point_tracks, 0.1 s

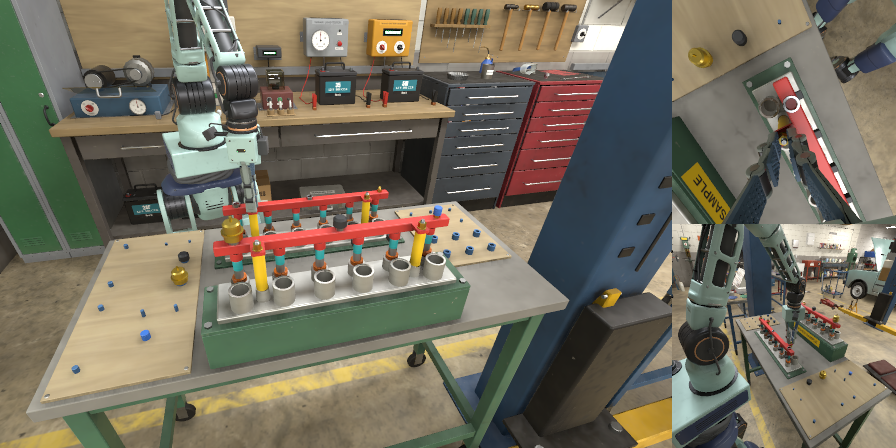R -209 -54 854, -3 84 54, -6 -54 84, 12. Base. Camera 567, 3 -84 -54
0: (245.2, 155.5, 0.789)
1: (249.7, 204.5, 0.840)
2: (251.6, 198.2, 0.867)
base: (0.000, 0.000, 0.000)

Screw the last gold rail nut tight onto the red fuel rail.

0: (245.1, 155.4, 0.789)
1: (247.6, 203.8, 0.843)
2: (252.9, 198.7, 0.865)
